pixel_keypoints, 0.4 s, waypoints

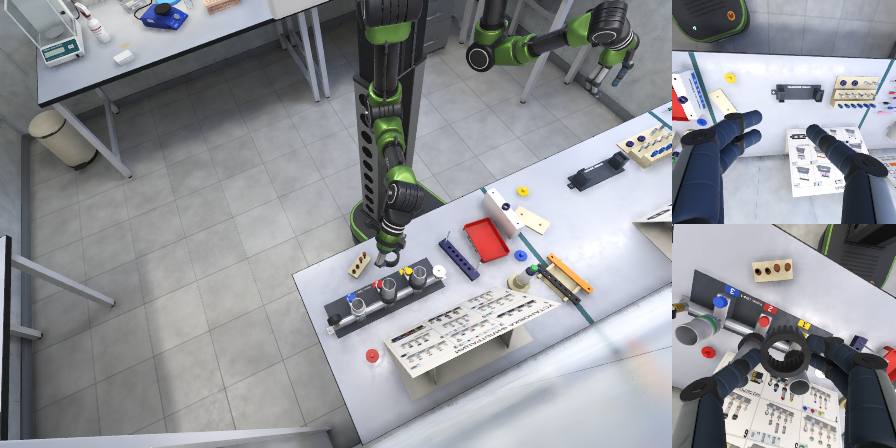R 158 91 1081, 12 48 87, 58 -75 33, 48, tips 0 -32 145, 12 32 146, -12 33 146. L 800 -408 1082, 27 56 79, 91 -42 -2, 48, tips 0 33 145, 12 -32 147, -12 -32 146. Base. Camera 1218, -10 -48 -87

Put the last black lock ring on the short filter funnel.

R526554443523591450533568446t500512498i500490498m500488498 L780238500778286500754302500t500500500i500500500m500499500 B500500500
